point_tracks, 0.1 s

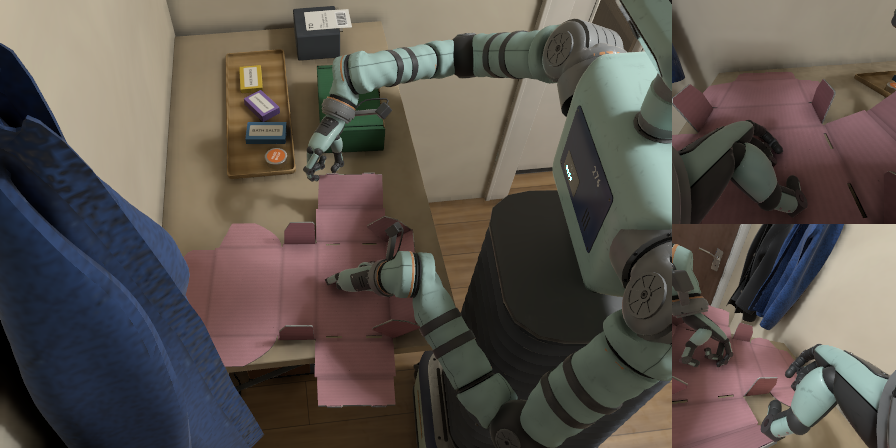R -21 -89 1181, 2 85 53, -69 39 -60, 22, tips 13 15 91, 14 63 91, 6 37 63. L 29 91 1192, -2 -9 100, 94 -34 -1, 22, tips 14 -15 91, 13 -63 91, 6 -36 62. Base. Camera 1881, -1 -59 -80
0: (322.2, 118.0, 1.117)
1: (331.5, 172.8, 1.193)
2: (316.2, 180.3, 1.168)
3: (0.013, 0.015, 0.091)
4: (0.014, 0.063, 0.091)
5: (0.006, 0.037, 0.063)
10: (353.2, 281.0, 1.072)
11: (360.2, 266.2, 1.191)
12: (340.0, 273.5, 1.192)
13: (0.014, -0.015, 0.091)
14: (0.013, -0.063, 0.091)
15: (0.006, -0.036, 0.062)
base: (0.000, 0.000, 0.000)

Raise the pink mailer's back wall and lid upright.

0: (310.7, 125.2, 1.096)
1: (319.3, 175.7, 1.184)
2: (307.2, 186.3, 1.156)
4: (0.013, 0.062, 0.091)
5: (0.006, 0.037, 0.062)
10: (352.3, 284.2, 1.079)
11: (361.5, 268.5, 1.198)
12: (339.6, 276.9, 1.200)
13: (0.014, -0.016, 0.091)
14: (0.008, -0.071, 0.094)
